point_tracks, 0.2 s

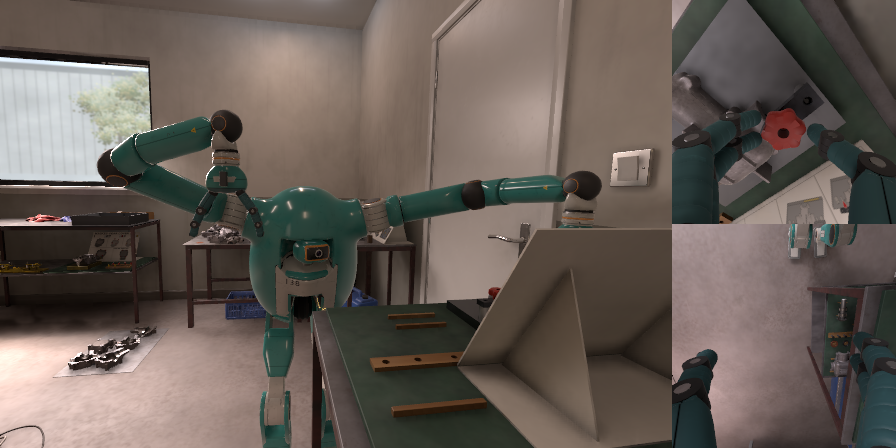R -251 14 730, -2 99 10, 99 0 15, 126, tips 0 -75 146, 12 74 147, -12 74 147. L 552 148 740, -3 100 9, 81 8 -59, 44, tips 0 31 146, 12 -30 147, -12 -29 146. Base. Camera 1178, 2 -99 -10
0: (225.8, 177.0, 0.718)
1: (193.6, 229.2, 0.719)
2: (259.1, 229.1, 0.741)
3: (0.000, -0.075, 0.146)
4: (0.012, 0.074, 0.147)
5: (-0.012, 0.074, 0.147)
10: (574.9, 235.2, 0.729)
11: (586.7, 288.5, 0.722)
12: (553.1, 283.1, 0.759)
13: (0.000, 0.031, 0.146)
14: (0.012, -0.030, 0.147)
15: (-0.012, -0.029, 0.146)
base: (0.000, 0.000, 0.000)

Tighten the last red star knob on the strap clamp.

0: (225.9, 177.0, 0.718)
1: (193.6, 229.2, 0.719)
2: (259.1, 229.1, 0.741)
10: (574.9, 235.2, 0.729)
11: (586.8, 288.5, 0.721)
12: (553.2, 283.1, 0.759)
13: (0.000, 0.031, 0.145)
